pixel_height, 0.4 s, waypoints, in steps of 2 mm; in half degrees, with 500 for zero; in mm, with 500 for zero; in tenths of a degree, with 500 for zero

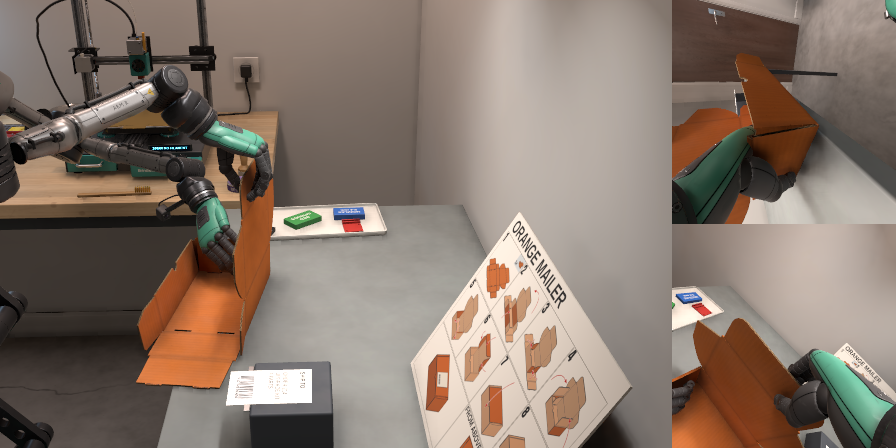R -145 474 1177, 11 99 -1, 97 -11 21, 0, tips 16 39 122, 21 53 124, 4 48 123, -12 44 118, -27 61 108. L -186 688 1327, 71 70 -1, 11 -10 99, 9, tips 17 -37 124, 22 -62 125, 4 -60 123, -12 -59 120, -27 -61 109. Base. Camera 1571, 0 41 91, 100 1 0

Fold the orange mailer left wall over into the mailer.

R250195545500500501500t497525488i499483492m501488493r500498498l500501500 L243271433500501497491t500484494i499510497m500500501r500501499l500500500 B500500500
